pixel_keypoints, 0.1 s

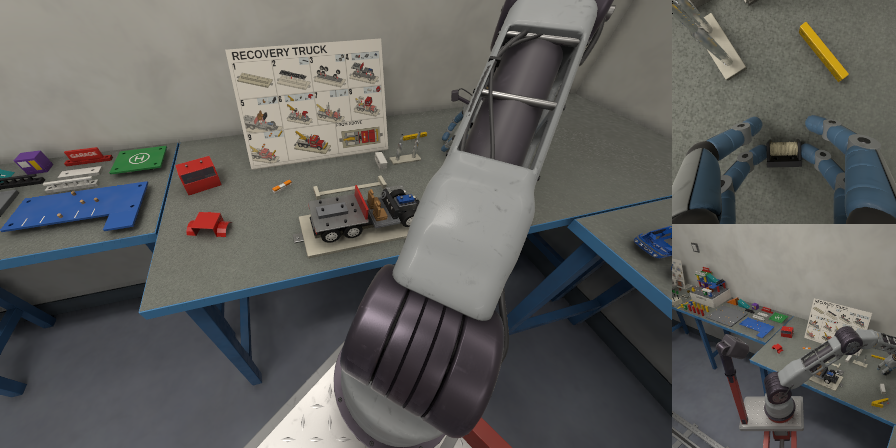R 352 -244 834, -32 57 75, 29 -70 66, 47, tips 18 -31 147, 18 32 147, -18 26 147, -18 -27 147. Base. Camera 1271, 0 -68 -73

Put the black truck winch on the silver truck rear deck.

R641329502613391498613372505t500501500i500500500m500494499r500505499 B500500500
